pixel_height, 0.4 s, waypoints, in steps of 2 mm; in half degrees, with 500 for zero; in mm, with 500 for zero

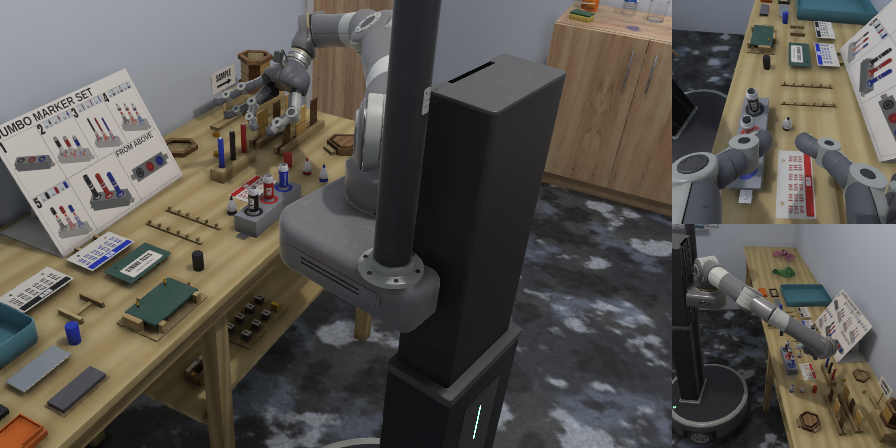R -145 725 1525, -40 62 -68, -87 -3 49, 23, tips 0 -25 175, 30 125 157, 0 22 178, -30 124 158. Camera 1717, 2 55 84, 100 -4 0

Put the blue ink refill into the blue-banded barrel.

R234110501544492479501t500500499i500500500m500500500r500502499
